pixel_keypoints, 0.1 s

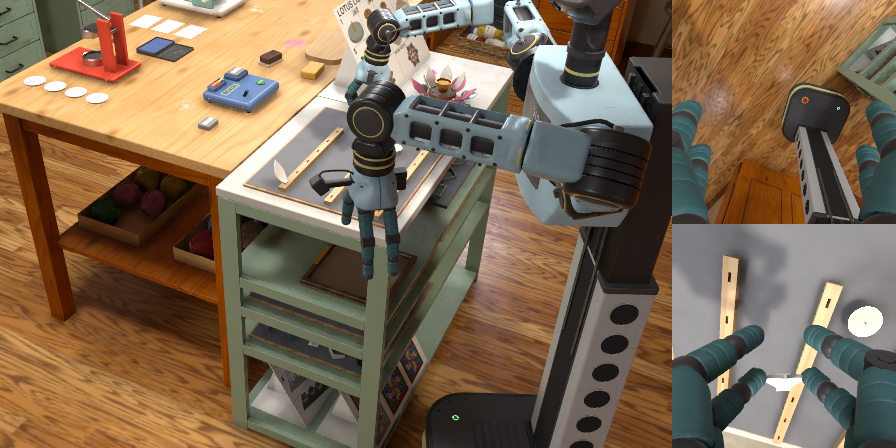R 73 -285 1992, -17 80 58, 96 26 -7, 27, tips 19 -21 131, 19 22 131, -19 22 131, -19 -22 131. L 49 26 1205, -3 81 59, -23 -58 78, 112, tips 19 66 131, 19 -66 131, -19 -66 131, -19 66 131. Base. Camera 1918, 3 -81 -59

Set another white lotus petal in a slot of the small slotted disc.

R549253513534316515553325506t500500500i500500500m500497500r500502499 L536424500521487500544565500 B500500500
